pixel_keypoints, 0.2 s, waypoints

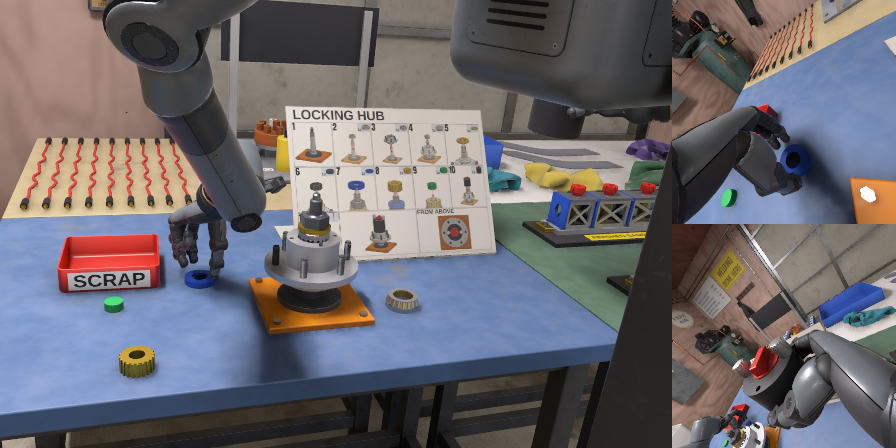R 364 -198 1030, -97 22 -8, -16 -37 92, 77, tips 9 1 123, 28 93 125, 6 95 125, -17 96 121. L -227 66 1075, -8 93 36, 75 29 -59, 50, tips 17 -13 124, 26 -79 125, 6 -79 125, -13 -42 57. Base. Camera 505, 8 -93 -36

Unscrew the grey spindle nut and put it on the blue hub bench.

R793291498736322505712307491t508543495i498476500m500486499r501494501 L372440477388556473355532482t500507500i501492500m500492500r500501505 B500500500
